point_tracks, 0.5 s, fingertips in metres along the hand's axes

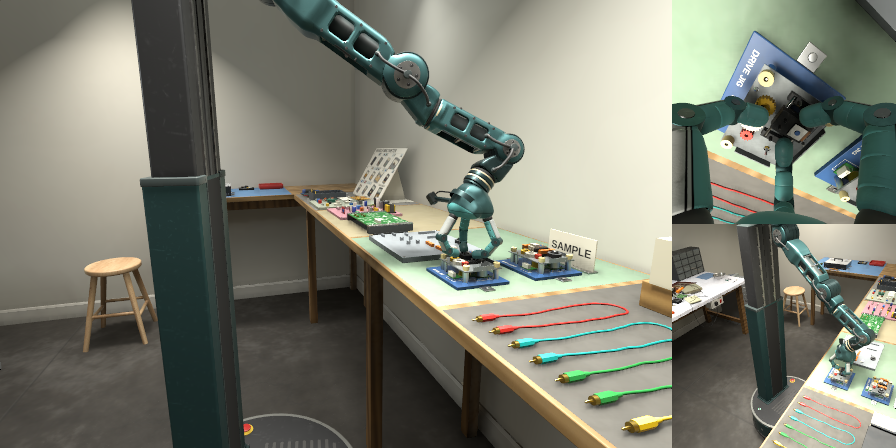R 286 72 857, -3 98 21, 95 -4 32, 33, tips 0 -25 136, 22 13 136, -21 12 135. Base. Camera 277, -2 -98 -20
0: (469.5, 202.1, 0.831)
1: (453.7, 256.4, 0.848)
2: (473.7, 254.8, 0.865)
3 thumb: (0.000, -0.025, 0.136)
4 index: (0.022, 0.013, 0.136)
5 middle: (-0.021, 0.012, 0.135)
base: (0.000, 0.000, 0.000)

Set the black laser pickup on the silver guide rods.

0: (469.7, 196.6, 0.828)
1: (453.1, 251.1, 0.845)
2: (474.4, 249.6, 0.863)
3 thumb: (0.000, -0.026, 0.137)
4 index: (0.023, 0.013, 0.136)
5 middle: (-0.023, 0.014, 0.137)
